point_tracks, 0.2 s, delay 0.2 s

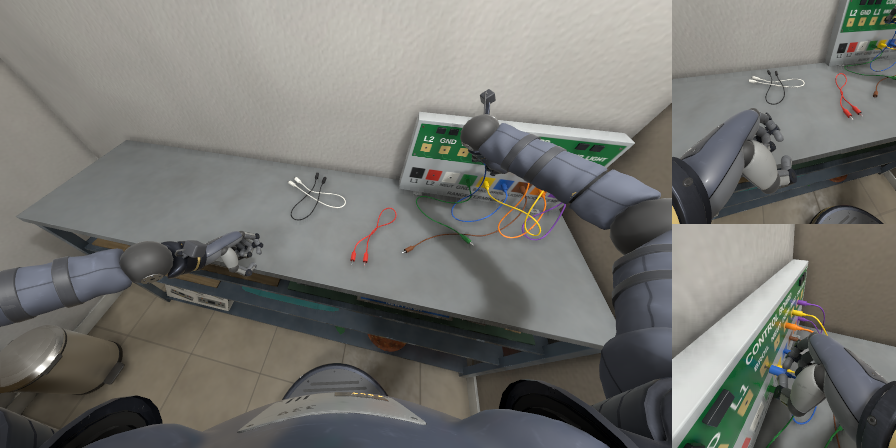R 440 -184 674, 11 7 99, 98 15 -12, 1, tips 18 36 107, 18 59 108, 6 45 63, -10 43 56, -22 42 51. L -194 93 570, 57 57 59, -14 78 -61, 13, tips 17 -27 107, 17 -67 107, 7 -44 74, -10 -40 66, -22 -39 60. Base. Head -2 52. Camera 595, 0 -62 -79
0: (508.5, 144.8, 0.555)
1: (478.7, 161.0, 0.676)
2: (486.3, 161.8, 0.673)
3: (0.018, 0.036, 0.107)
4: (0.018, 0.059, 0.108)
5: (0.006, 0.045, 0.063)
6: (-0.010, 0.043, 0.056)
7: (-0.022, 0.042, 0.051)
10: (216.1, 234.1, 0.499)
11: (255.7, 265.8, 0.560)
12: (260.3, 254.2, 0.580)
13: (0.017, -0.027, 0.107)
14: (0.017, -0.067, 0.107)
15: (0.007, -0.044, 0.074)
16: (-0.010, -0.040, 0.066)
17: (-0.022, -0.039, 0.060)
base: (0.000, 0.000, 0.000)
head: (-0.033, 0.903)

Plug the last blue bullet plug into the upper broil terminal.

0: (508.2, 142.3, 0.561)
1: (478.3, 158.9, 0.681)
2: (485.4, 159.7, 0.679)
3: (0.020, 0.057, 0.091)
4: (0.022, 0.041, 0.096)
6: (-0.011, 0.043, 0.056)
10: (216.3, 233.9, 0.499)
11: (255.7, 265.6, 0.560)
12: (260.4, 254.0, 0.581)
14: (0.018, -0.067, 0.107)
17: (-0.021, -0.039, 0.059)
